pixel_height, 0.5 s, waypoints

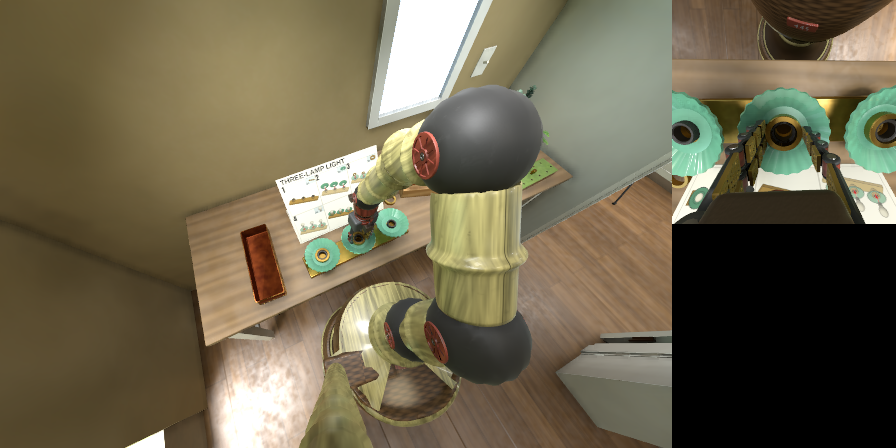R 92 804 379, 0 100 1, -89 0 -46, 55. Base. Camera 901, 0 88 48, 100 0 0

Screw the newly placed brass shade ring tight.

R358235097500499500510 B500500500
